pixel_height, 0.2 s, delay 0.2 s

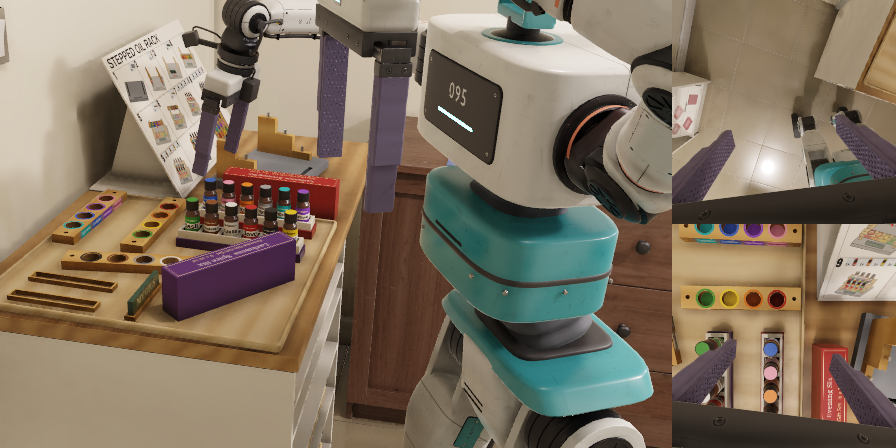R -184 504 1393, -20 98 7, 31 -1 95, 118. L 31 263 713, 0 100 0, -31 0 95, 128. Base. Camera 631, 2 41 91, 100 -6 0

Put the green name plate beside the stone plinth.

R196177121500495501500 B500500500
